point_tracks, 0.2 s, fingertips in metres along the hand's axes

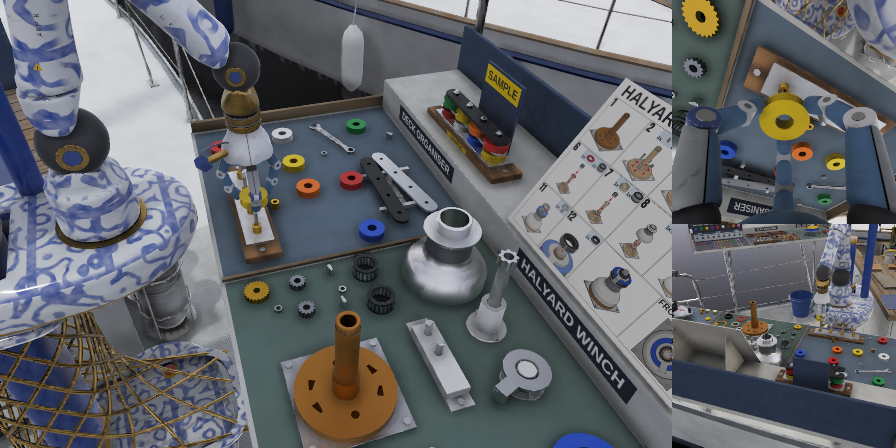R -155 -53 973, 0 75 66, -27 -64 72, 45, tips 0 -30 146, 27 15 147, -27 16 146. Base. Camera 1577, 1 -75 -66
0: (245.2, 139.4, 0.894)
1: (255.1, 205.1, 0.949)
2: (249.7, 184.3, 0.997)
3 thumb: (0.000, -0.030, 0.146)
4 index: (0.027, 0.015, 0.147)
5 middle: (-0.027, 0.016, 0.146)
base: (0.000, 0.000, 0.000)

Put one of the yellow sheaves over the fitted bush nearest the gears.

0: (247.7, 145.5, 0.906)
1: (254.9, 208.5, 0.963)
2: (250.9, 192.8, 1.001)
3 thumb: (0.000, -0.020, 0.143)
4 index: (0.013, 0.008, 0.141)
5 middle: (-0.014, 0.008, 0.141)
